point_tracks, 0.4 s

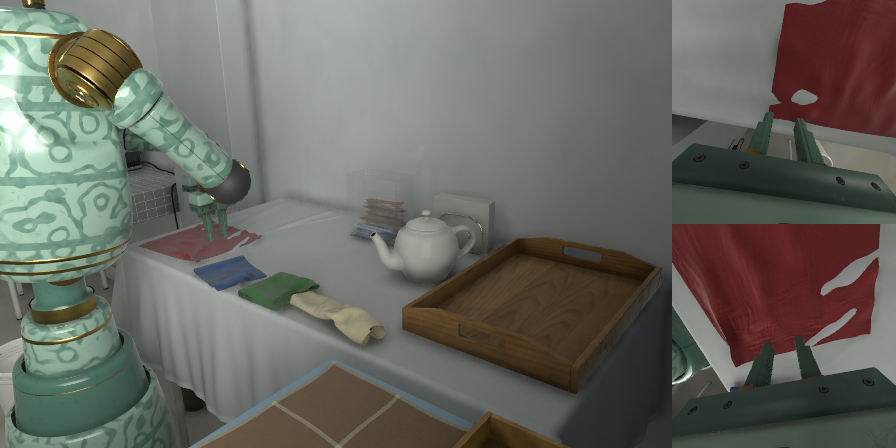R -312 27 1410, 4 95 32, 69 -26 67, 30. L -391 -36 1627, 5 95 31, -69 26 -68, 30. Base. Camera 495, -5 -95 -31
0: (210.5, 189.0, 1.371)
1: (207.6, 236.1, 1.393)
2: (223.8, 230.8, 1.427)
10: (200.1, 172.0, 1.590)
11: (198.2, 213.0, 1.610)
12: (212.3, 208.9, 1.644)
base: (0.000, 0.000, 0.000)

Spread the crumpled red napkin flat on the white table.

0: (196.4, 196.9, 1.348)
1: (193.5, 244.6, 1.369)
2: (210.4, 239.3, 1.403)
